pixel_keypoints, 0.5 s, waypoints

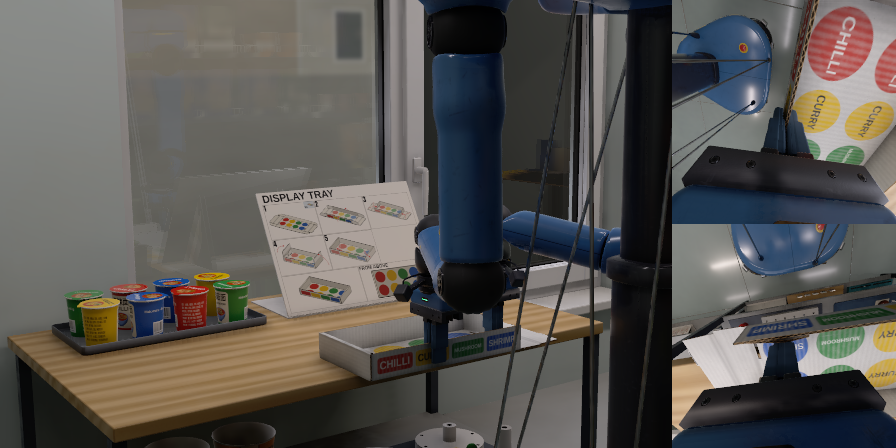R 303 217 1859, 2 99 16, -84 10 -53, 0. L 183 239 1760, 2 99 16, -53 -13 84, 6. Base. Camera 1357, -2 -99 -16

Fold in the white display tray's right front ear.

R680537530676626529667625527 L598598500595692499602695502 B500500500
